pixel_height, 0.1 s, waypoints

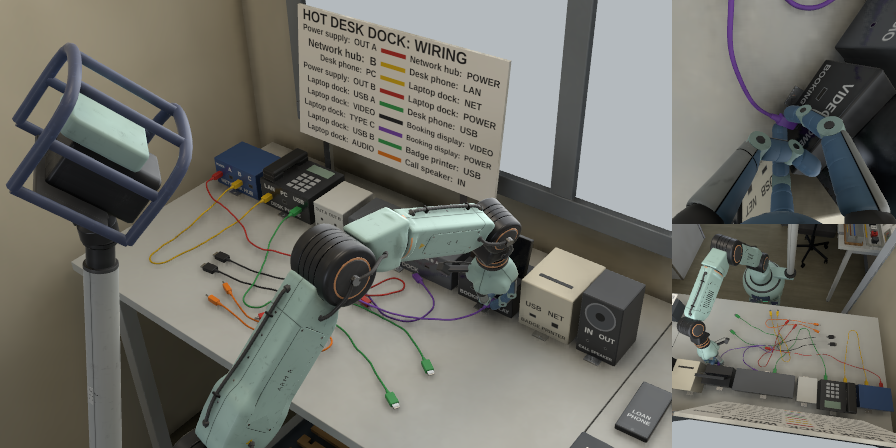R 230 1135 1301, 6 95 29, 60 -27 76, 18, tips 0 28 102, 16 0 148, -7 -2 145. Base. Camera 1179, -4 58 81, 100 7 0

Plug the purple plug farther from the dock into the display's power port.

R492300043501497499503t500500498i473502488m524503487 B500500500
